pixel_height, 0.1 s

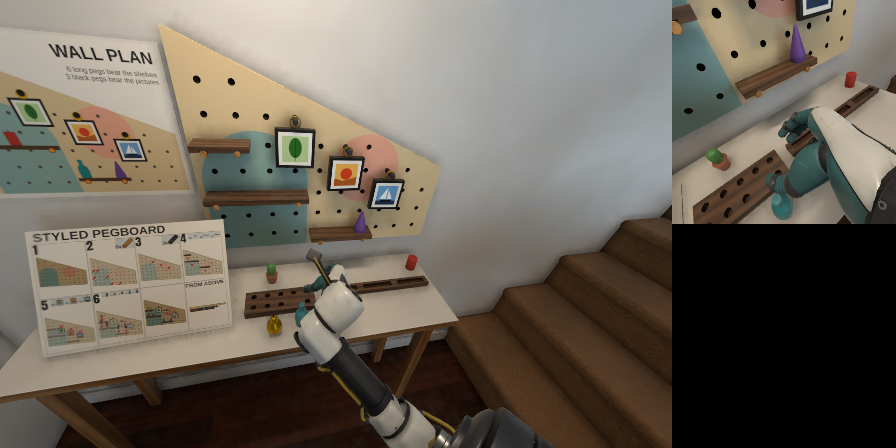R -14 500 481, -57 68 46, 63 0 78, 54, tips 15 12 124, 24 81 125, 6 82 126, -10 40 66, -21 39 60. Base. Head -43 28. Camera 645, 4 54 84, 100 -8 0

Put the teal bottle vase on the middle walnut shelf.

R313299106500493501501t500500500m500501500r500500499l500500500 B500500500
